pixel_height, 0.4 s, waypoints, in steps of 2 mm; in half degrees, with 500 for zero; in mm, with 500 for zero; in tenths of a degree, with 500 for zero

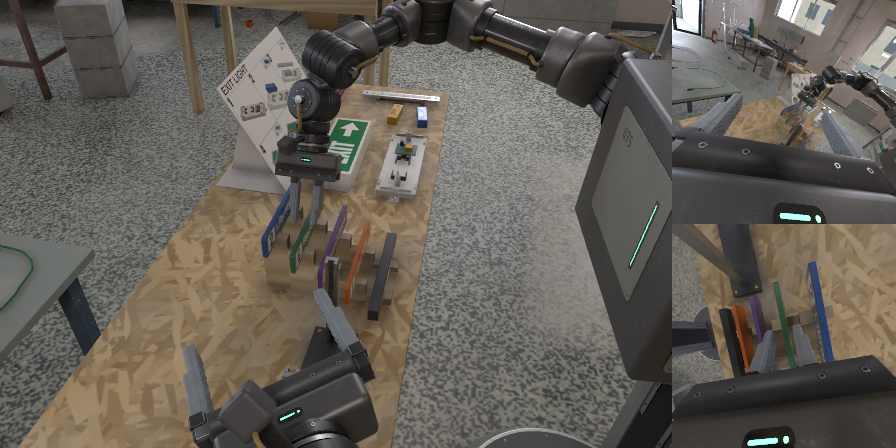R -63 609 792, -10 89 -44, -97 0 23, 26. L -68 365 310, -36 7 93, 91 -18 37, 110. Base. Camera 1570, 0 62 78, 100 1 0

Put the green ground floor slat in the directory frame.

R304233460514500497500 L260332603 B500500500
